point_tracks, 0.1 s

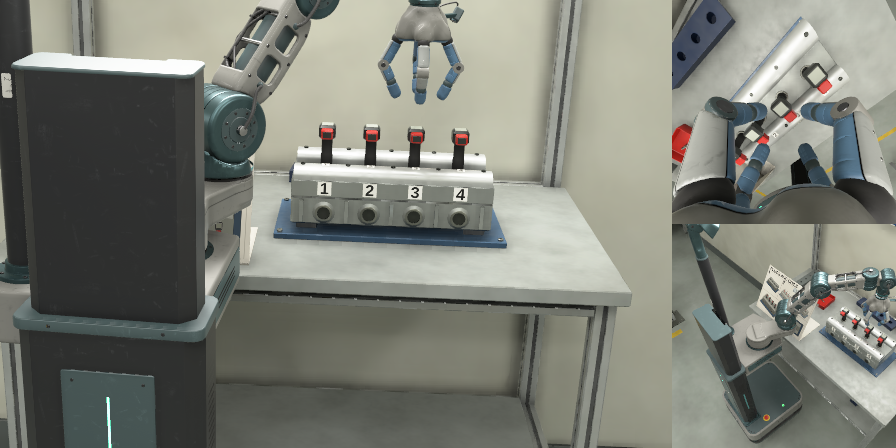R 156 -252 1882, -4 94 33, -2 33 -94, 66, tips 0 -43 157, 43 0 157, 0 43 157, -43 0 157. Base. Camera 660, 4 -94 -33
0: (422.2, 25.0, 1.842)
1: (416.7, 84.6, 1.923)
2: (419.3, 94.1, 1.842)
3: (0.000, -0.043, 0.157)
4: (0.043, 0.000, 0.157)
5: (0.000, 0.043, 0.157)
6: (-0.043, 0.000, 0.157)
base: (0.000, 0.000, 0.000)

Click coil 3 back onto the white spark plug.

done
